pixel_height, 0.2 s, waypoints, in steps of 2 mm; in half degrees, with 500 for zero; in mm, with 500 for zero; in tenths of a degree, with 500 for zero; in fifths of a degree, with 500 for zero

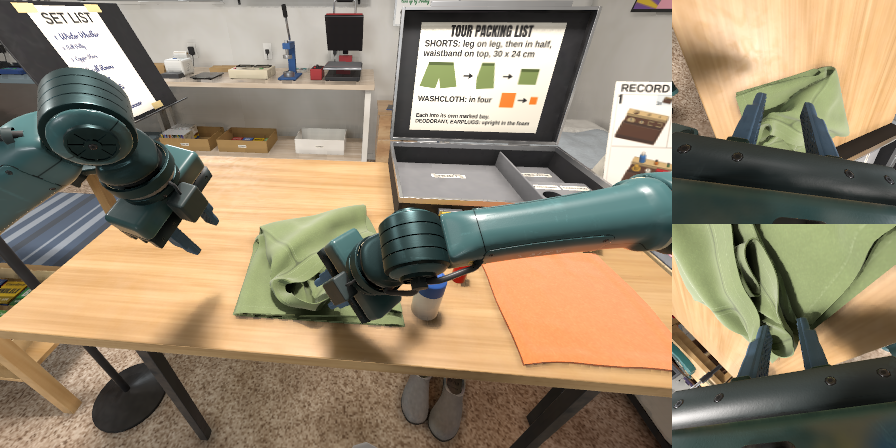R -10 358 311, -42 81 42, 55 59 -59, 30. L -199 262 340, 4 91 42, 34 -41 85, 40. Base. Head 5 36. Camera 1191, 0 59 81, 100 0 0

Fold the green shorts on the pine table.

R331288422500500500510 B500500500
